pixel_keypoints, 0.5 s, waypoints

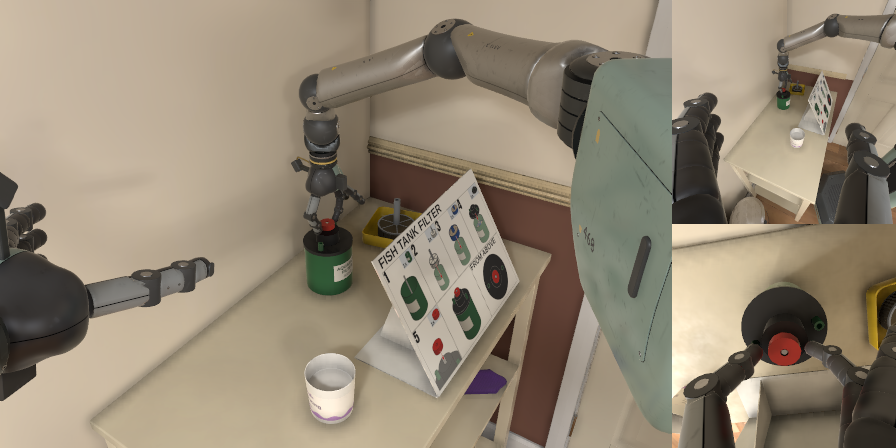R -21 -6 1337, 4 84 55, 62 -45 64, 44, tips 0 -32 145, 23 101 131, 0 30 147, -23 102 129. L -186 26 484, 21 -27 94, 97 16 -17, 126, tips 0 76 145, 23 -74 147, 0 -74 147, -23 -74 147. Base. Camera 1713, -3 -84 -54

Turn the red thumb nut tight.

R487425500483502502498486497t500505500i500502498m500495500r500499501 L168637500358569500197523500 B500500500
